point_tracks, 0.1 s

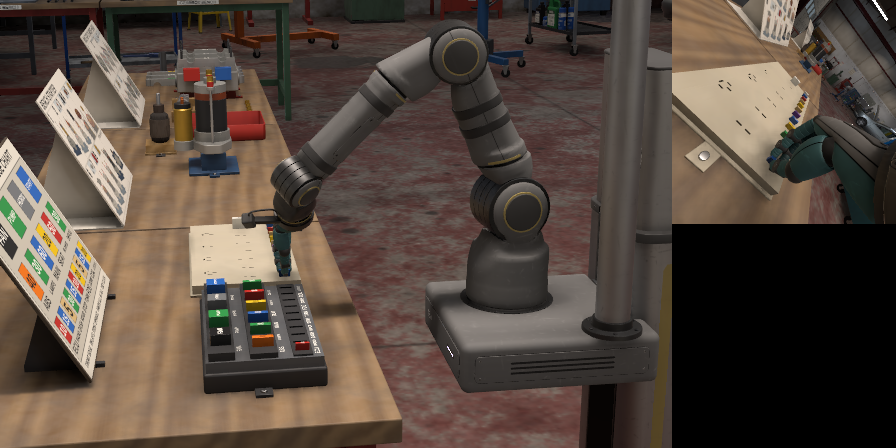R -87 73 1897, 0 94 35, -13 -35 93, 0, tips 13 32 104, 20 45 105, 6 44 105. Base. Camera 628, -1 -96 -29
0: (282.0, 199.6, 1.854)
1: (284.0, 268.7, 1.888)
2: (282.9, 264.1, 1.906)
3: (0.013, 0.032, 0.104)
4: (0.020, 0.045, 0.105)
5: (0.006, 0.044, 0.105)
base: (0.000, 0.000, 0.000)

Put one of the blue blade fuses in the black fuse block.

0: (282.0, 198.2, 1.853)
1: (284.0, 267.3, 1.887)
2: (282.9, 262.7, 1.905)
3: (0.015, 0.048, 0.098)
4: (0.018, 0.039, 0.102)
5: (0.004, 0.035, 0.100)
base: (0.000, 0.000, -0.001)
